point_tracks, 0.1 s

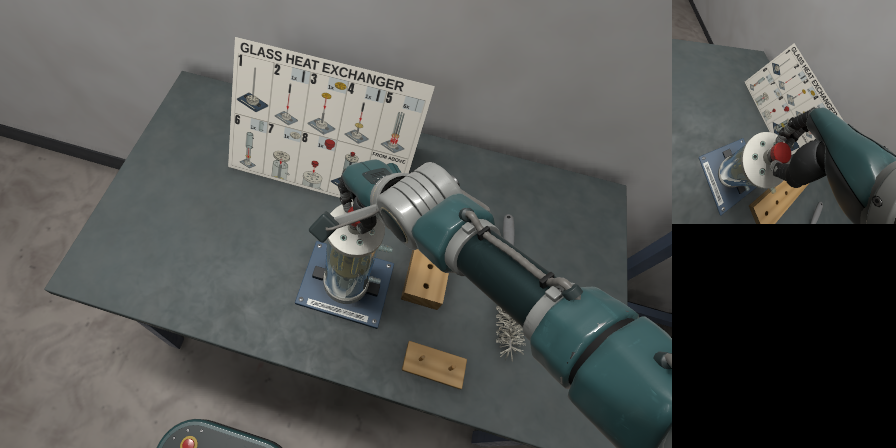R 33 -13 683, -5 46 89, -31 -85 43, 24, tips 15 27 124, 24 66 125, 6 67 125, -10 43 56, -22 42 51. Base. Camera 918, 4 -46 -89
0: (365.0, 169.5, 0.577)
1: (361.5, 226.6, 0.674)
2: (351.9, 202.2, 0.693)
3: (0.015, 0.027, 0.124)
4: (0.024, 0.066, 0.125)
5: (0.006, 0.067, 0.125)
6: (-0.010, 0.043, 0.056)
7: (-0.022, 0.042, 0.051)
base: (0.000, 0.000, 0.000)

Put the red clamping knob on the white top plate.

0: (363.7, 169.2, 0.577)
1: (356.4, 222.3, 0.677)
2: (355.0, 205.3, 0.691)
3: (0.019, 0.046, 0.118)
4: (0.023, 0.057, 0.123)
5: (0.006, 0.058, 0.122)
6: (-0.010, 0.043, 0.055)
7: (-0.021, 0.041, 0.052)
